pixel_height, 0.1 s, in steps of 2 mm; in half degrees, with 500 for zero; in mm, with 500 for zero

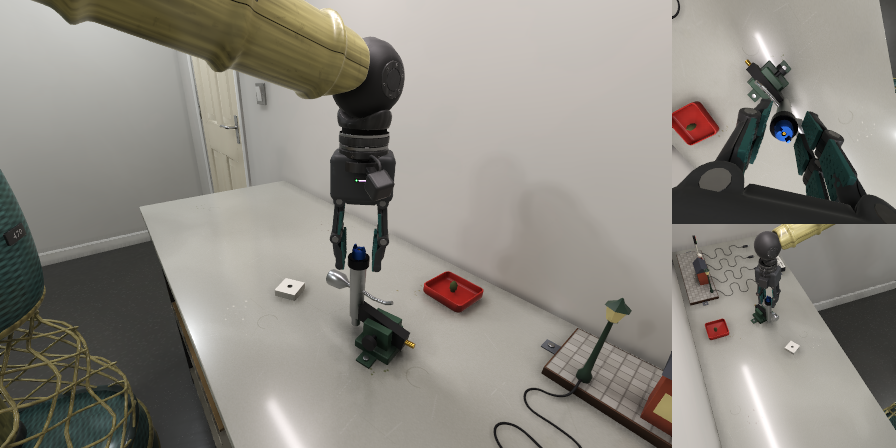R 36 224 392, 0 100 0, -99 0 11, 40. Camera 1225, 0 42 91, 100 -1 0

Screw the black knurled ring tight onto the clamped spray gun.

R358250500500446500500
